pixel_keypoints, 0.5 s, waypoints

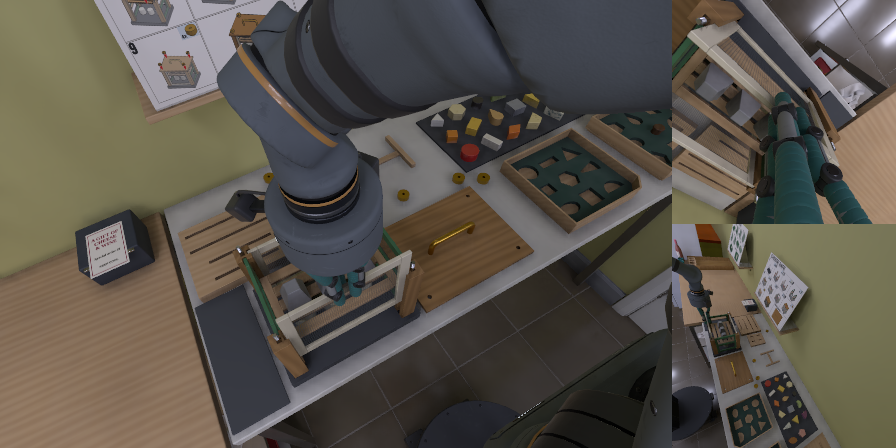R 11 83 461, 11 55 82, 46 71 -54, 11. Base. Camera 670, -9 -56 -82

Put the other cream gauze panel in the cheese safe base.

R501563623507609592514629605 B500500500
